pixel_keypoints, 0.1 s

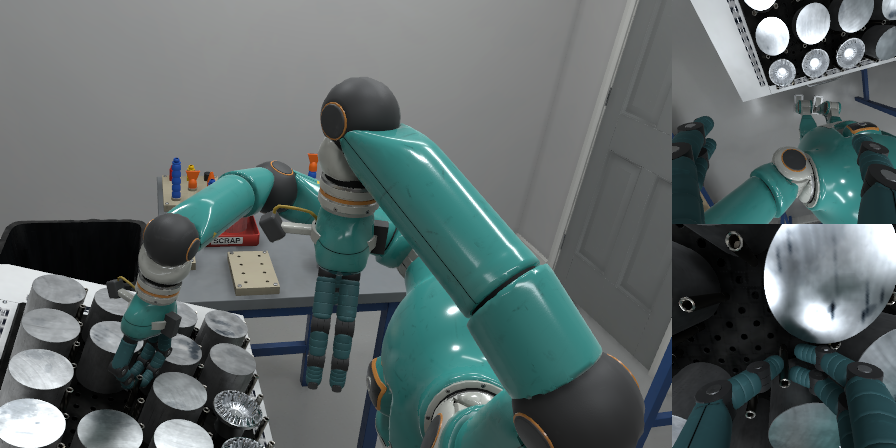R -299 227 910, -33 88 34, 41 -19 89, 7, tips 0 -9 145, 12 18 146, -12 12 145. L -6 113 660, -12 90 43, 5 -43 90, 126, tips 0 75 145, 12 -74 147, -12 -74 147. Base. Camera 1630, 12 -89 -43

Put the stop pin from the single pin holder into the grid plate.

R318619497291728494307714501t500498500i500505500m500503500 L508506500
